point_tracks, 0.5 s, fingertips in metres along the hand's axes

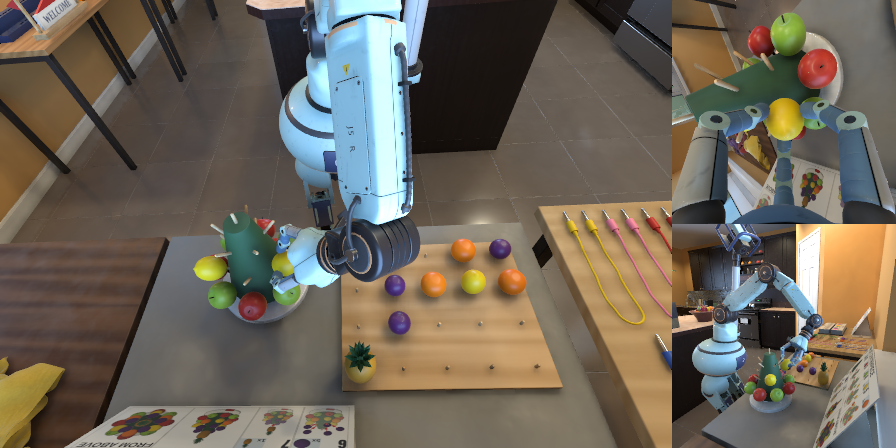R -89 71 593, -56 18 81, 35 94 3, 38, tips 0 -27 146, 24 14 146, -23 13 146. Base. Camera 1426, -7 -60 -80
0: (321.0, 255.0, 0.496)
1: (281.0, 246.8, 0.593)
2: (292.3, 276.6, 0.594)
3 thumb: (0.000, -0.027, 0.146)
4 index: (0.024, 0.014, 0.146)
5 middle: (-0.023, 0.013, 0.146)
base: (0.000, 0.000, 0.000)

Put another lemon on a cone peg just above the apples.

0: (316.6, 255.7, 0.506)
1: (279.3, 251.3, 0.602)
2: (287.6, 273.1, 0.603)
3 thumb: (0.000, -0.014, 0.141)
4 index: (0.008, 0.003, 0.138)
5 middle: (-0.007, 0.004, 0.139)
